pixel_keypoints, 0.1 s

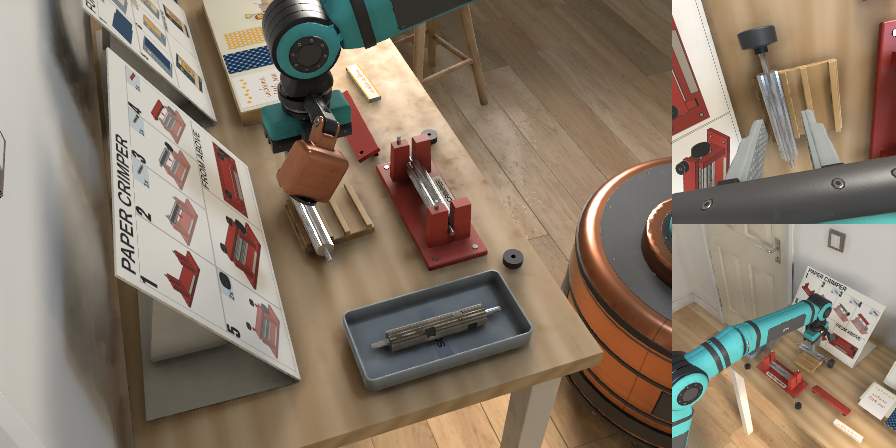R -36 -70 1008, 3 70 71, 94 -26 22, 36. Camera 765, -7 -69 -72

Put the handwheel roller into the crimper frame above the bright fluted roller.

R455334504446442506483425504
